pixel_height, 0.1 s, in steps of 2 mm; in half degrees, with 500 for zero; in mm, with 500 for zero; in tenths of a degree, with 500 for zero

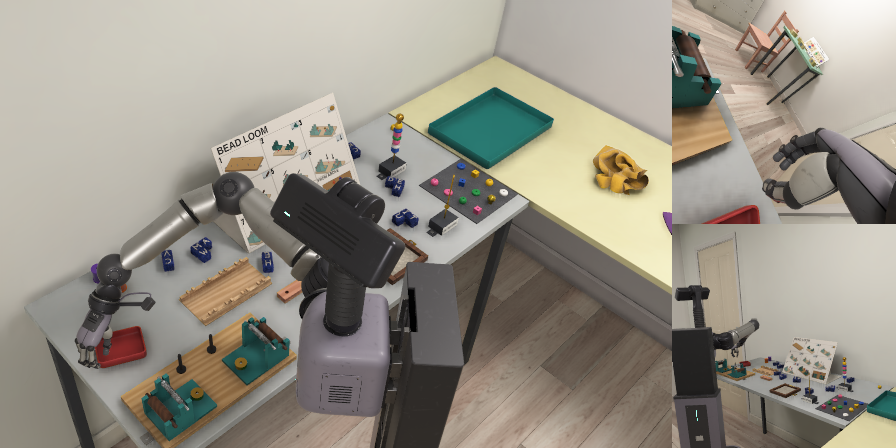R -421 1325 964, 0 100 0, -47 0 -88, 22, tips 13 22 104, 20 57 105, 5 56 105, -8 34 55. Base. Camera 2210, 4 68 73, 100 -7 0

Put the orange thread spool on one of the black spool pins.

R100352443500502500506t500495500i500505500m500505500r500500500 B500500500
